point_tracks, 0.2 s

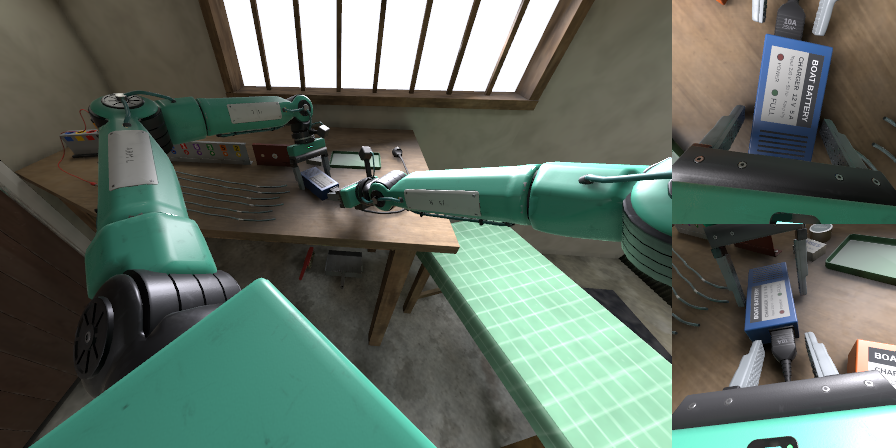R 10 -93 664, -52 -10 85, 79 -41 44, 50. L -68 -141 728, 21 87 45, -79 42 -45, 92. Camera 420, 0 -72 -69
0: (363.8, 190.7, 0.562)
1: (328.7, 196.0, 0.649)
2: (347.4, 187.7, 0.680)
10: (304.3, 141.3, 0.675)
11: (299.3, 185.4, 0.703)
12: (328.0, 174.0, 0.753)

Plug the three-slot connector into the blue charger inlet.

0: (363.6, 190.7, 0.563)
1: (328.6, 196.0, 0.649)
2: (347.2, 187.6, 0.680)
10: (304.5, 141.4, 0.674)
11: (299.4, 185.5, 0.703)
12: (328.1, 174.1, 0.753)
